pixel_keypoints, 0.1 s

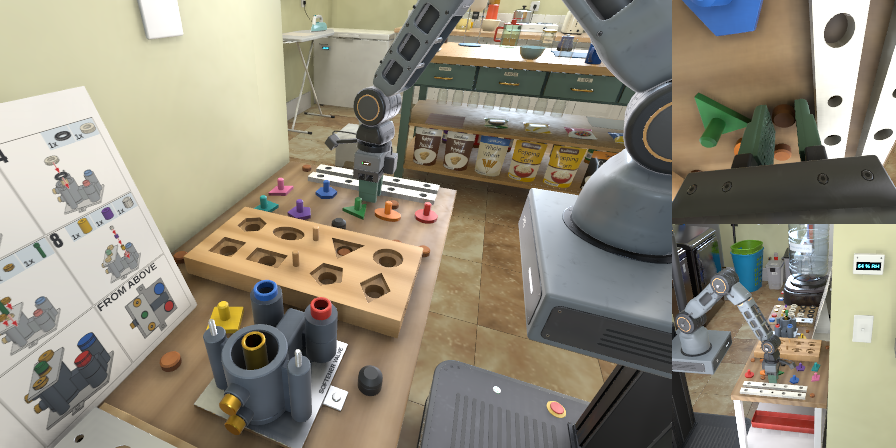R 75 -69 779, -2 84 54, 37 -50 79, 24. Base. Camera 380, 2 -84 -54

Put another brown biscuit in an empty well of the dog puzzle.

R537372500531457503536446497 B500500500
